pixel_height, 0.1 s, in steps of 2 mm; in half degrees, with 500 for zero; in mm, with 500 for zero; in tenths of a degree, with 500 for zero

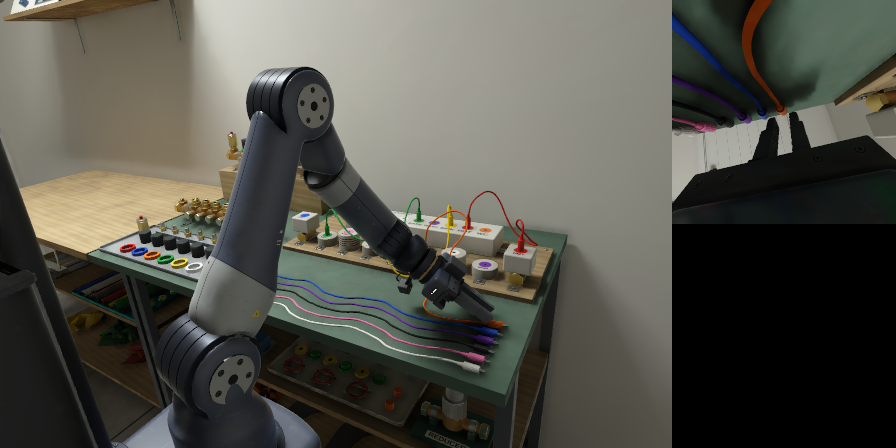R 241 470 691, 75 60 -29, 37 -1 93, 18. Base. Camera 1362, -3 37 93, 100 8 0

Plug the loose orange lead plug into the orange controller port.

R490317439500500500500
